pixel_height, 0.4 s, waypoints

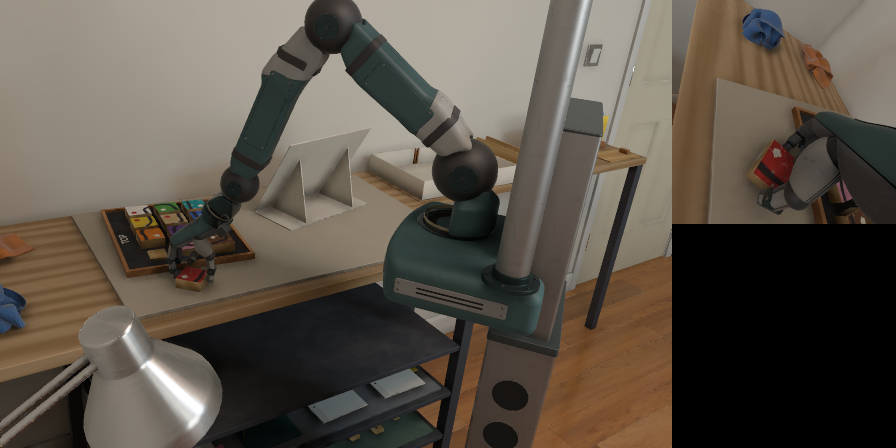R -246 677 1194, 9 100 0, -98 8 20, 39, tips 15 9 124, 15 83 126, 6 43 74. Base. Camera 708, 3 41 91, 100 -8 0

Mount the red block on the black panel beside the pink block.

R192274030500500500480t501509499i501490499m500500498 B500500500
